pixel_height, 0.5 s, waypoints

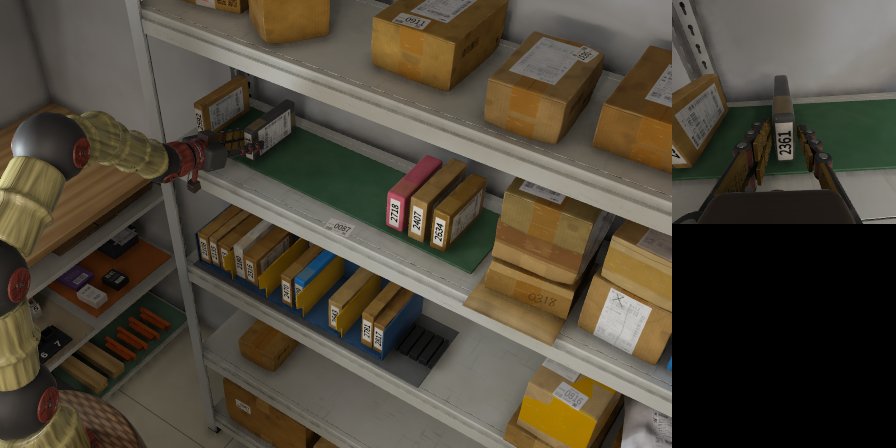R -203 1041 1455, 57 34 75, 79 0 -61, 39. Base. Camera 1483, 0 67 75, 100 0 0

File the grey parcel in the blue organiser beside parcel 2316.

R248141442500500500461 B500500500
